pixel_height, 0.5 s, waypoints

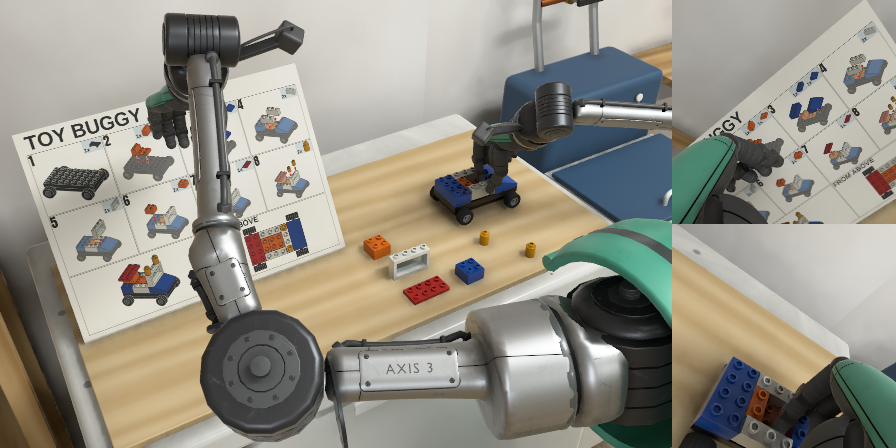R 233 690 1003, -4 100 5, -37 -6 93, 3, tips 16 33 124, 18 58 125, 7 45 62, -10 43 56, -22 42 51. L -173 475 757, 0 100 0, 47 0 -88, 96, tips 15 12 123, 21 -106 124, 4 -106 125, -13 -107 122, -28 -104 102. Base. Camera 759, -2 61 79, 100 3 0

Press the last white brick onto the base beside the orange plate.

R486181068500500500497t502509497i500492497m500500500r500500500l500500500 L206157284 B500500500
